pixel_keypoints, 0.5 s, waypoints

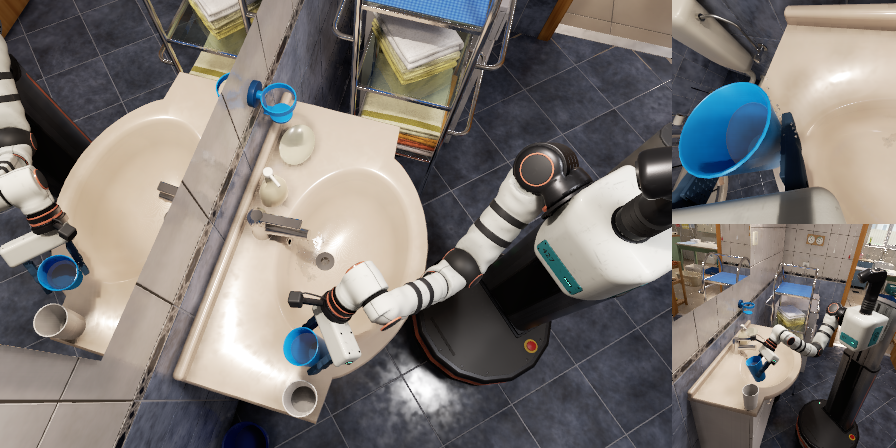R -69 232 980, -58 60 54, -37 -79 48, 67. Camera 1984, 0 -35 -94

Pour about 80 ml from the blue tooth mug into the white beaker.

R507652484499736476480692484
